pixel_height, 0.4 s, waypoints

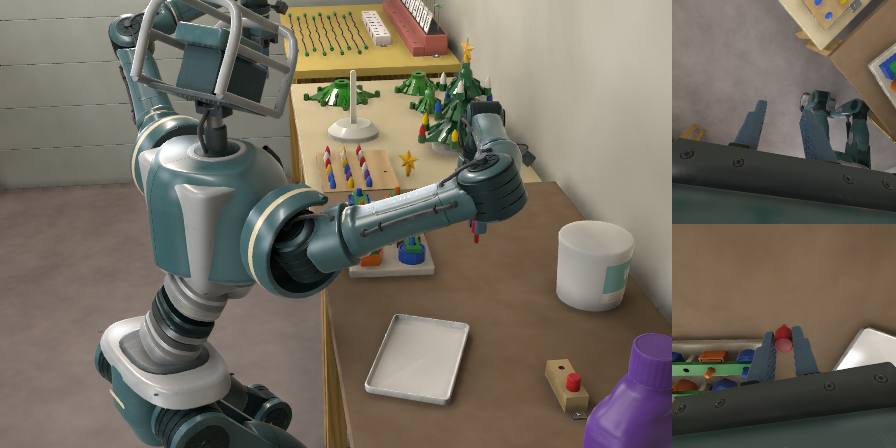R 255 734 1463, 0 100 -1, 27 0 -96, 20. L -188 579 1955, -1 100 0, 59 0 -81, 40. Base. Camera 862, -1 45 89, 100 1 0

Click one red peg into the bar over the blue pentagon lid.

R423194124501500500480 L257070282
